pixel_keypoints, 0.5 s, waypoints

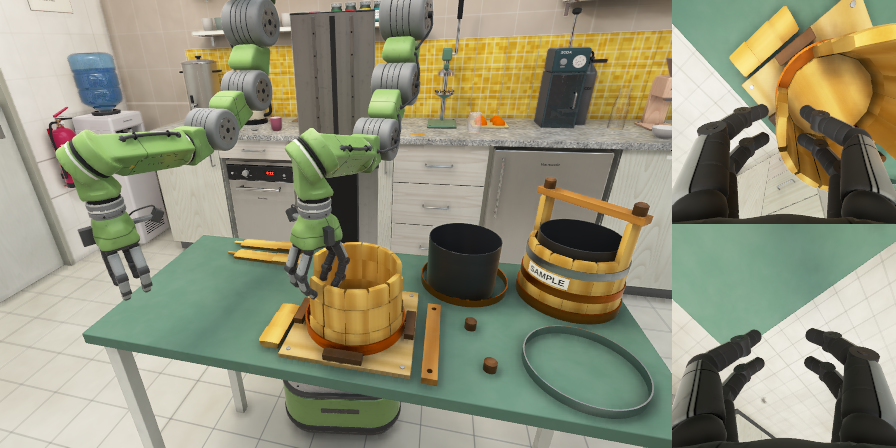R -406 116 749, 4 90 43, 66 30 -69, 48, tips 18 -32 146, 18 32 146, -18 32 146, -18 -32 147. L -34 116 741, 3 91 42, 79 -27 54, 34, tips 19 25 147, 18 -25 147, -18 -25 147, -18 25 147. Base. Camera 1370, -4 -90 -43

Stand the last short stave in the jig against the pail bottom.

R278505500291575502301597497t500500500i500500500m500499500r500501500 L498468459512548464486564458t500500500i500500500m500500500r500500500 B500500500
